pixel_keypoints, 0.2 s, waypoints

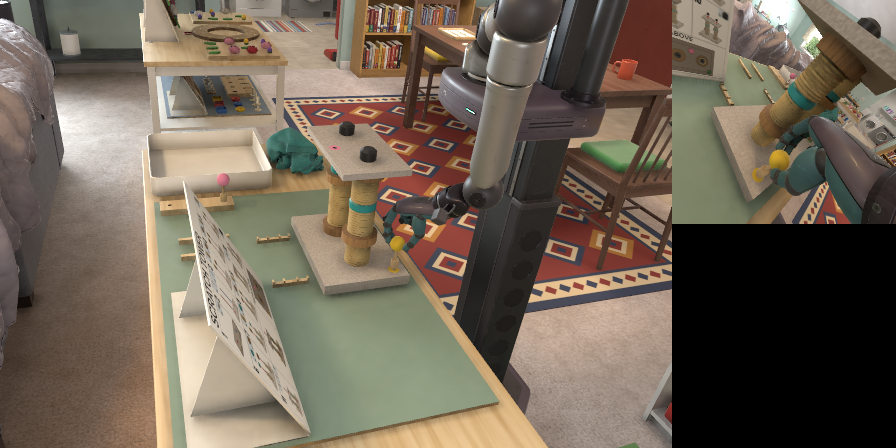R 137 37 1240, -25 76 60, -77 -53 36, 26, tips 15 24 124, 24 65 126, 7 66 125, -10 43 56, -22 42 51. Base. Camera 773, 8 -86 -51

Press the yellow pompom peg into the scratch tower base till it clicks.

R579463502566532504554520500t503532489i497482494m499486494r500500500l501499501 B499500500
